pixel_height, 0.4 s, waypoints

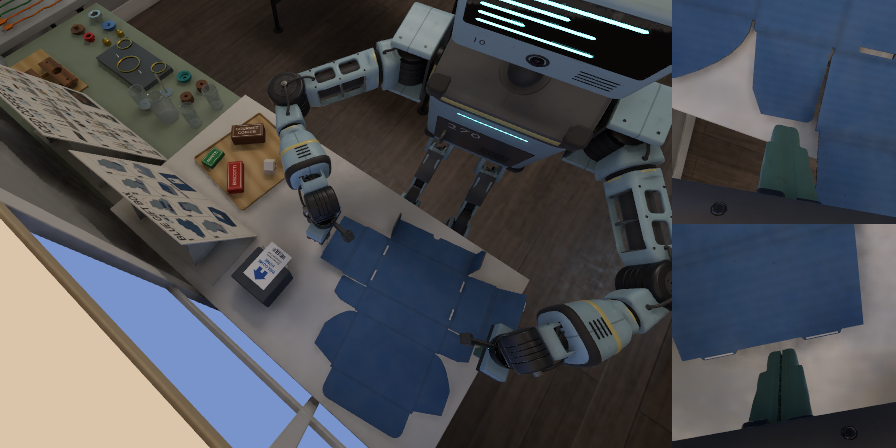R -41 877 346, 0 100 2, -47 2 -88, 0. L 348 861 20, -2 100 0, 50 1 87, 0. Base. Camera 915, -1 92 40, 100 1 0

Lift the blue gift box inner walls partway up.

R328237023498500496505 L479352054500500500501 B500500500
